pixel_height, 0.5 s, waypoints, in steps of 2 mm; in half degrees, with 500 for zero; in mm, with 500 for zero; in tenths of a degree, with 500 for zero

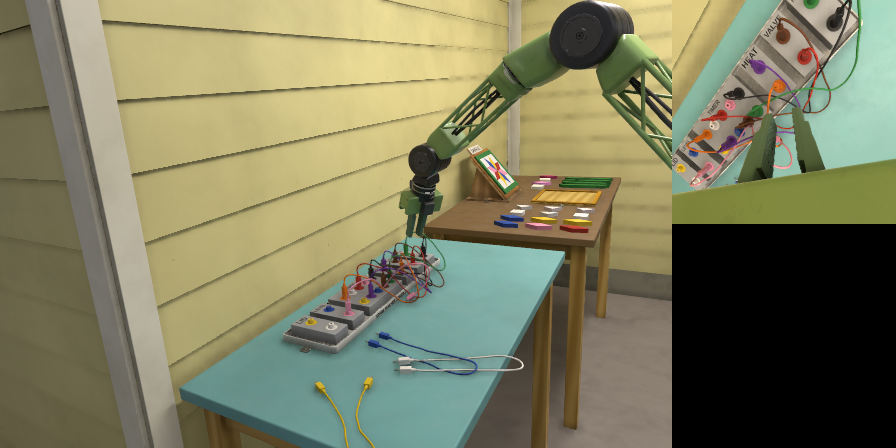R 189 418 1364, -18 95 26, 91 7 40, 22. Base. Camera 1400, -2 26 97, 100 8 0

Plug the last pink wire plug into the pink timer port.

R428241490542449519500 B500500500
